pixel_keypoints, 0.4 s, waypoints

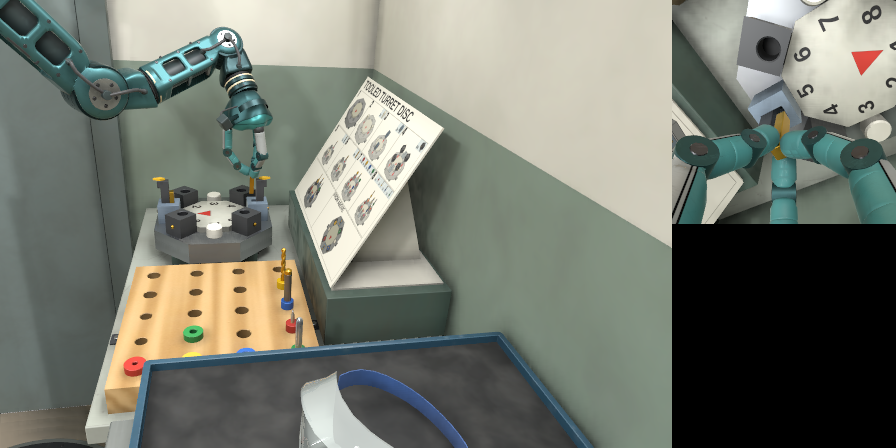R -178 -113 1093, -2 91 42, -67 -33 67, 5, tips 0 -13 152, 5 3 149, -12 7 153. Base. Camera 1387, 6 -91 -42

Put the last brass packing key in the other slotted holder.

R411337503416425505411421501t499510495i499499499m512489492 B500500500
